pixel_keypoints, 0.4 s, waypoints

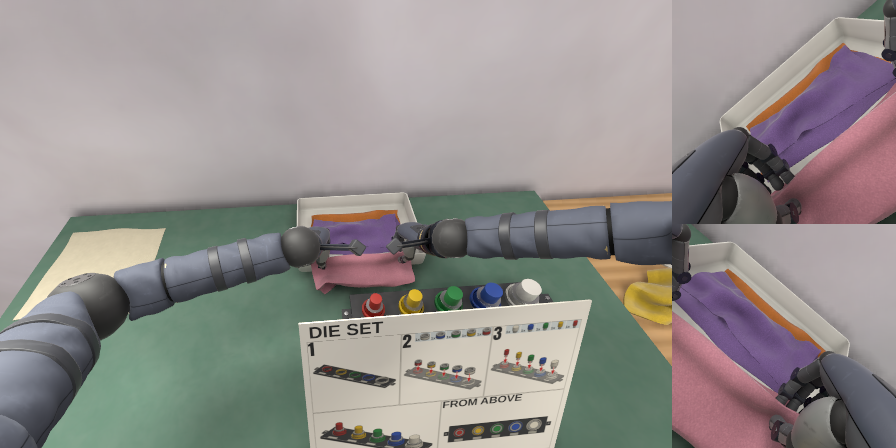R 161 81 750, -7 67 74, -21 -73 64, 7, tips 16 40 122, 21 61 124, 4 62 124, -13 62 122, -28 63 109. L -30 90 742, 6 66 75, -6 75 -65, 15, tips 15 -33 123, 21 -62 125, 4 -64 125, -13 -62 122, -28 -64 109. Base. Head 0 48. Camera 659, 0 -67 -74

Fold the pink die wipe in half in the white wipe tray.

R575499502564551504561542498t501514495i499490497m500496499r500497500l501496500 L482506500486557507487548493t502479493i500512496m500507498r500506500l500506500 B500500499 E502499
